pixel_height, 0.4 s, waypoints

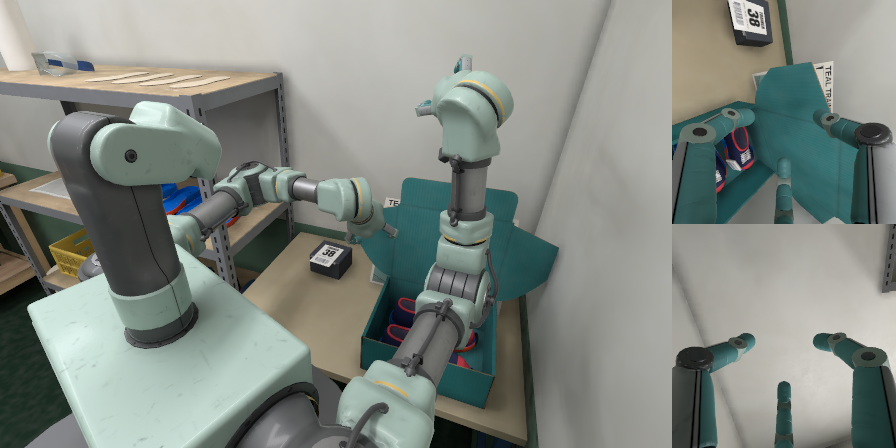R 224 131 710, 18 11 98, -77 -61 20, 75, tips 0 -45 147, 39 23 146, -39 23 146. L 91 459 763, 28 68 68, -8 -69 72, 75, tips 0 45 147, 40 -23 147, -39 -23 147. Base. Camera 800, 0 51 86, 100 1 0

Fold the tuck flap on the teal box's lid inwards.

R464139581482490490501t500500500i500500500m500500500 L375224338500500501500t500500500i500500501m500499500 B500500500
